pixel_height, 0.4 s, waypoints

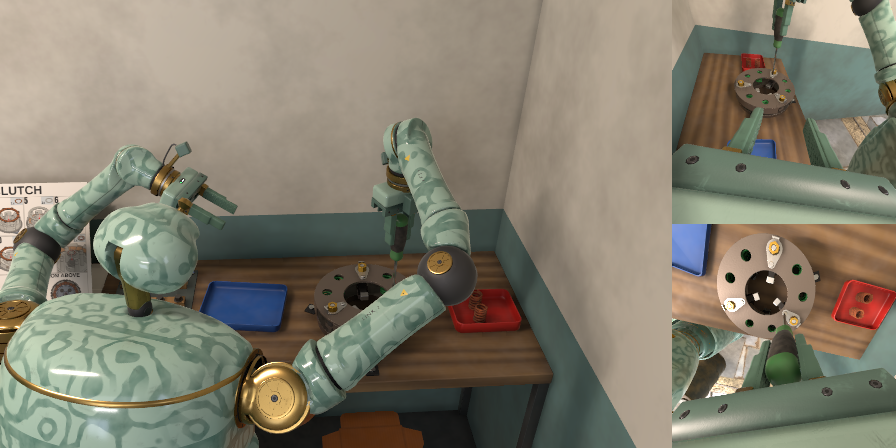R 136 718 1055, -2 100 1, 86 1 52, 29. L -216 706 1101, 88 42 -23, -26 0 -97, 52. Base. Camera 991, 1 55 84, 100 -2 0

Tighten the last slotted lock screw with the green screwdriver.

R397235273501404501471 L223214285500500499500 B499499500
